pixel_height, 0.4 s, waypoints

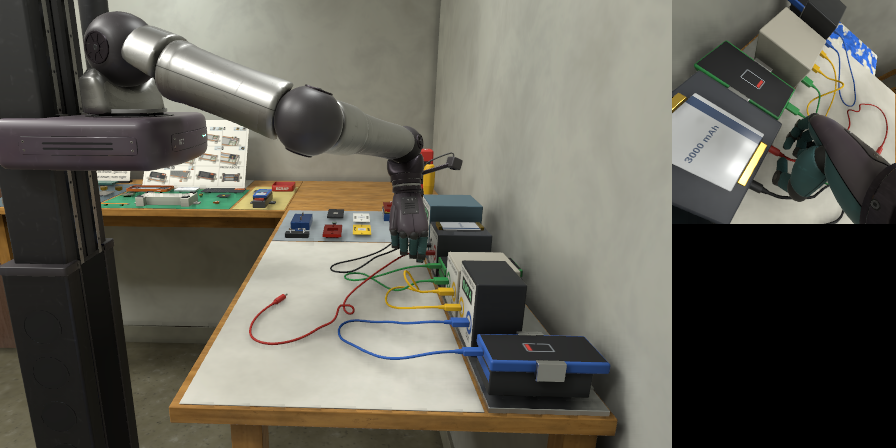R 173 335 945, 10 95 31, -4 31 -95, 5, tips 18 32 106, 18 62 107, 6 44 72, -10 40 65, -21 39 58. Base. Camera 377, 0 27 96, 100 0 0

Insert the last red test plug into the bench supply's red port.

R416249057500500500504t500497500i500503501m500500502r500500501l500500501 B500500500
